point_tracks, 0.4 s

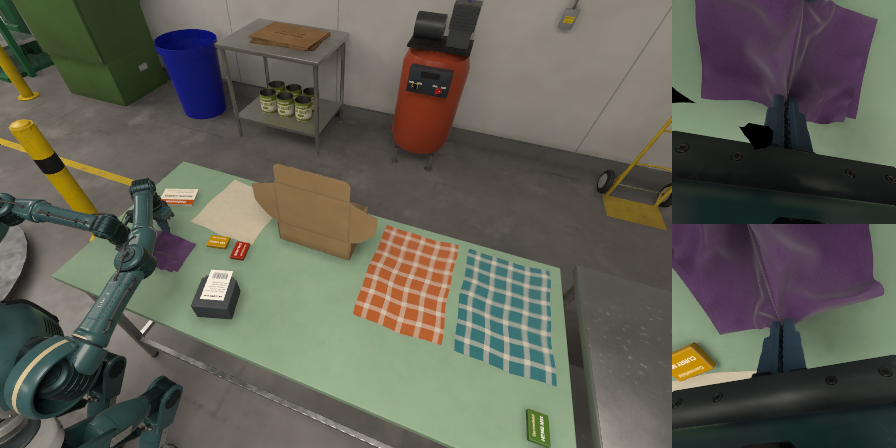R -657 18 1278, -2 67 74, -93 -28 22, 2. L -692 97 1212, 9 43 90, 93 28 -23, 4. Base. Camera 1857, 2 -68 -74
0: (152.4, 205.7, 1.189)
1: (166.8, 228.5, 1.276)
2: (162.1, 226.9, 1.281)
10: (123.5, 236.9, 1.104)
11: (148.0, 250.7, 1.209)
12: (142.8, 248.7, 1.214)
base: (0.000, 0.000, 0.000)

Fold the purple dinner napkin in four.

0: (145.4, 198.5, 1.142)
1: (160.5, 223.3, 1.227)
2: (155.9, 220.8, 1.234)
10: (109.2, 227.5, 1.061)
11: (136.7, 243.9, 1.162)
12: (132.0, 241.0, 1.171)
